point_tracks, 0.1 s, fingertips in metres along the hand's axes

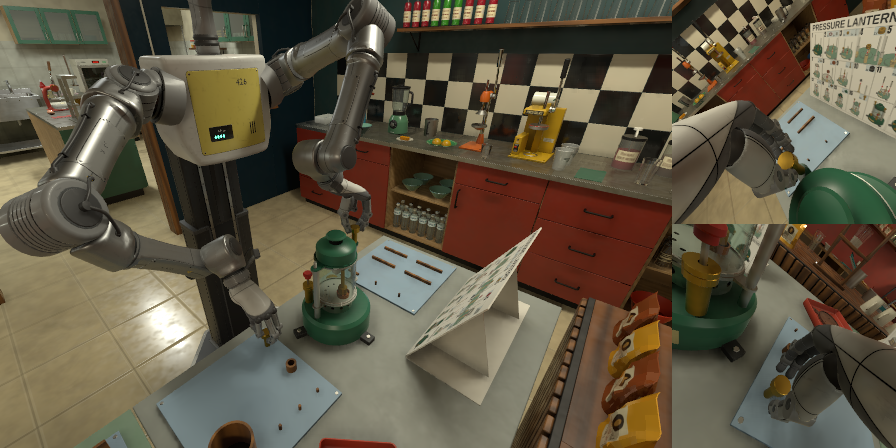R -184 278 825, 0 88 48, 75 32 -58, 39, tips 14 23 134, 26 78 135, 7 78 135, -11 43 71. L 50 7 849, 1 88 48, -83 27 -49, 20, tips 16 -32 134, 26 -68 135, 7 -68 135, -11 -47 60. Base. Camera 700, 0 -88 -48
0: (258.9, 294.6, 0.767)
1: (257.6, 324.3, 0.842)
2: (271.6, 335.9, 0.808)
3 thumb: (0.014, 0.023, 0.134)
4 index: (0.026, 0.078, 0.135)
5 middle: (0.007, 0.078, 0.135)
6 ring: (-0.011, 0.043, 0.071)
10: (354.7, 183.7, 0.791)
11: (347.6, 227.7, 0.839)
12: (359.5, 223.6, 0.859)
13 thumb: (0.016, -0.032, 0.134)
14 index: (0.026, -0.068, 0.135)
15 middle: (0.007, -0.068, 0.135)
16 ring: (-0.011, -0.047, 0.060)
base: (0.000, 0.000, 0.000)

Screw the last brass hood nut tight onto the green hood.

0: (258.8, 294.6, 0.767)
1: (257.5, 324.3, 0.842)
2: (271.4, 335.9, 0.808)
3 thumb: (0.014, 0.023, 0.135)
4 index: (0.026, 0.079, 0.136)
10: (354.5, 183.6, 0.791)
11: (347.9, 228.1, 0.837)
12: (358.8, 223.1, 0.861)
13 thumb: (0.016, -0.031, 0.134)
14 index: (0.026, -0.069, 0.135)
15 middle: (0.007, -0.069, 0.135)
